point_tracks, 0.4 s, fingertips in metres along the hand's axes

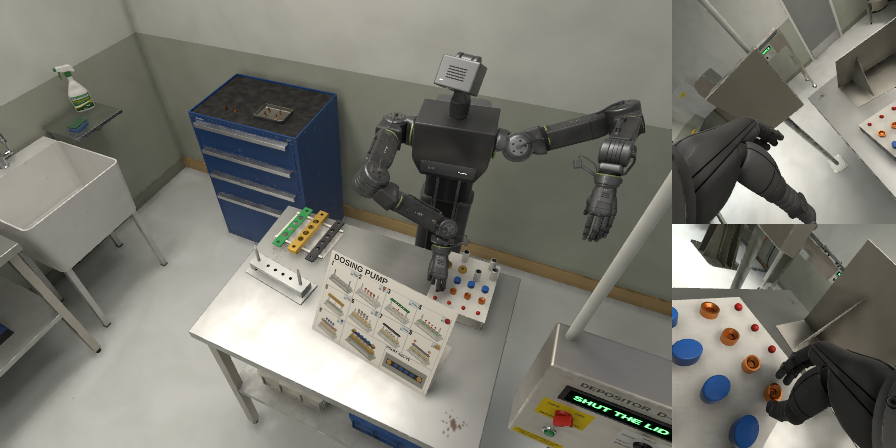R 355 204 1477, 5 69 73, -22 72 -66, 28, tips 12 19 104, 20 59 106, 5 59 105, -8 34 56, -18 33 50. L 688 1 1189, 5 69 72, 34 -69 64, 81, tips 13 10 103, 18 -89 104, 3 -90 105, -11 -90 102, -24 -88 86. Base. Camera 2197, -5 -69 -72
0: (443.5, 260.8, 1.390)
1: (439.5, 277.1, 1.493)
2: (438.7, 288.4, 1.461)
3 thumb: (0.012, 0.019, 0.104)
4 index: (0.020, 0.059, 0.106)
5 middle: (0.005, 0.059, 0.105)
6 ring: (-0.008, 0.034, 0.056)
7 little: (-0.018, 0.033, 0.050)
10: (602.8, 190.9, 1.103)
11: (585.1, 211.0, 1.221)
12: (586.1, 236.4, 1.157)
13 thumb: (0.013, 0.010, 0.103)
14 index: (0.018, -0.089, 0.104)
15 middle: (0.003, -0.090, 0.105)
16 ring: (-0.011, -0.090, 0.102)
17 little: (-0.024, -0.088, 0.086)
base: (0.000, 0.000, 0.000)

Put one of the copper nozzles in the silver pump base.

0: (443.0, 262.5, 1.397)
1: (438.9, 280.3, 1.495)
2: (438.3, 288.3, 1.473)
3 thumb: (0.012, 0.025, 0.104)
4 index: (0.020, 0.052, 0.106)
5 middle: (0.005, 0.051, 0.105)
7 little: (-0.018, 0.033, 0.051)
10: (602.7, 190.9, 1.103)
11: (585.0, 211.0, 1.221)
12: (586.0, 236.4, 1.157)
